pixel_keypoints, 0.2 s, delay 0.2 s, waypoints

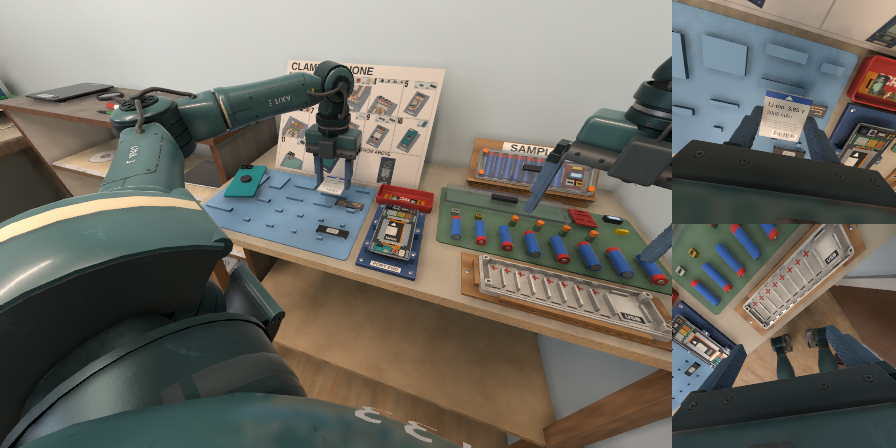R 309 0 319, 0 77 64, 67 48 -57, 110. L -5 -101 609, 0 76 65, 94 22 -25, 57. Base. Head 48 40. Camera 381, 0 -77 -64

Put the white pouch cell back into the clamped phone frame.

R828353501 L534381386546466400515457401 B500500500
